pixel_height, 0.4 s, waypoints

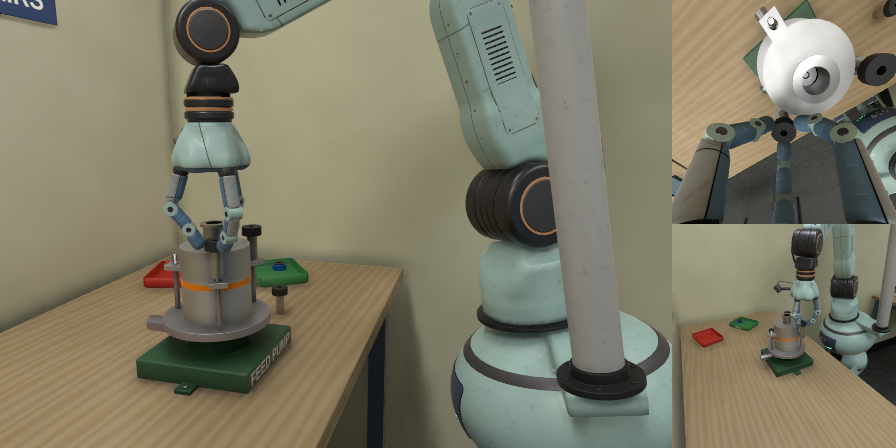R -155 156 656, 0 100 0, 99 0 15, 27, tips 0 -21 146, 19 10 146, -19 11 146. Base. Camera 356, 0 20 98, 100 0 0

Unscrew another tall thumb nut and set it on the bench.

R215232207500556500508t500496500i504502500m496502500 B500500500
